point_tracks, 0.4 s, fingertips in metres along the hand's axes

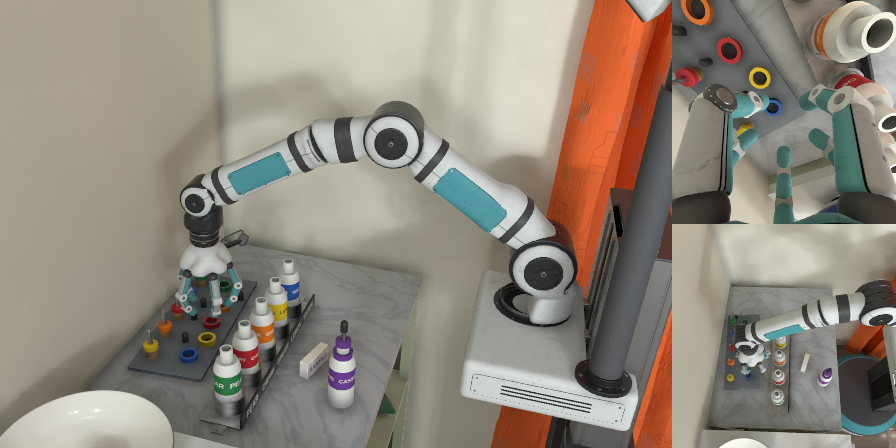R -273 167 1476, -4 89 46, -16 45 -88, 61, tips 0 -39 146, 36 -12 147, 22 31 146, -23 31 147, -37 -12 146. Base. Camera 995, 4 -88 -46
0: (204.5, 252.3, 1.420)
1: (213.5, 290.7, 1.512)
2: (201.1, 311.6, 1.440)
3 thumb: (0.000, -0.039, 0.146)
4 index: (0.036, -0.012, 0.147)
5 middle: (0.022, 0.031, 0.146)
6 ring: (-0.023, 0.031, 0.147)
7 little: (-0.037, -0.012, 0.146)
base: (0.000, 0.000, 0.000)

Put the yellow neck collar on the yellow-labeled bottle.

0: (201.2, 268.3, 1.491)
1: (210.8, 304.1, 1.582)
2: (197.0, 324.6, 1.511)
4 index: (0.037, -0.012, 0.146)
5 middle: (0.023, 0.031, 0.146)
6 ring: (-0.023, 0.032, 0.147)
7 little: (-0.038, -0.012, 0.146)
